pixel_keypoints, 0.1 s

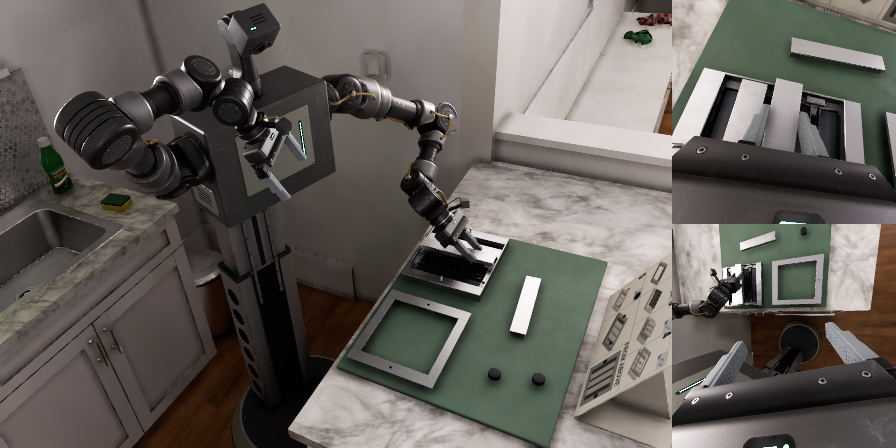R -95 -106 1299, 51 64 57, -25 75 -61, 110. L 396 82 1721, 69 72 9, -49 56 -67, 39. Base. Camera 1184, -10 -80 -59

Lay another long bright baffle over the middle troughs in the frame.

R423365500 L608496500635544507638538492 B500500500
